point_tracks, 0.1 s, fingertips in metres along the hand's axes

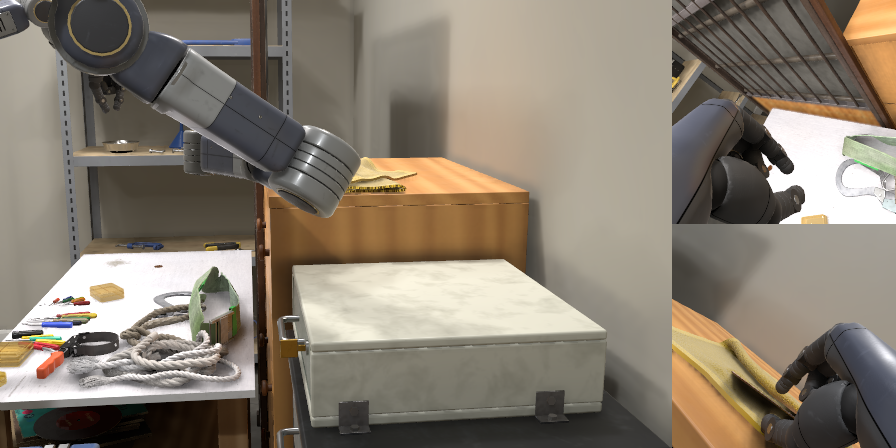R -59 -102 1337, 52 53 67, 44 -84 32, 11, tips 15 29 124, 15 65 126, 6 44 74, -10 40 66, -21 39 60. L -473 -249 1539, 8 95 30, -54 30 -79, 4, tips 15 -33 124, 16 -60 125, 6 -43 75, -10 -40 66, -21 -39 60. Camera 1236, 0 -98 -19
0: (263.7, 126.7, 1.256)
1: (298.6, 173.9, 1.332)
2: (306.2, 160.2, 1.341)
3 thumb: (0.015, 0.029, 0.124)
4 index: (0.015, 0.065, 0.126)
5 middle: (0.006, 0.044, 0.074)
6 ring: (-0.010, 0.040, 0.066)
7 little: (-0.021, 0.039, 0.060)
10: (99.7, 45.9, 1.502)
11: (105.5, 105.3, 1.529)
12: (114.4, 103.4, 1.548)
13 thumb: (0.015, -0.033, 0.124)
14 index: (0.016, -0.060, 0.125)
15 middle: (0.006, -0.043, 0.075)
16 ring: (-0.010, -0.040, 0.066)
17 little: (-0.021, -0.039, 0.060)

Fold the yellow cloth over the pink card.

0: (266.1, 126.2, 1.261)
1: (300.7, 173.5, 1.336)
2: (308.5, 159.6, 1.346)
3 thumb: (0.014, 0.028, 0.125)
5 middle: (0.006, 0.044, 0.075)
6 ring: (-0.010, 0.040, 0.067)
7 little: (-0.020, 0.039, 0.060)
10: (99.7, 46.0, 1.502)
11: (105.5, 105.3, 1.529)
12: (114.3, 103.4, 1.548)
14 index: (0.015, -0.061, 0.125)
15 middle: (0.006, -0.043, 0.074)
17 little: (-0.022, -0.039, 0.060)
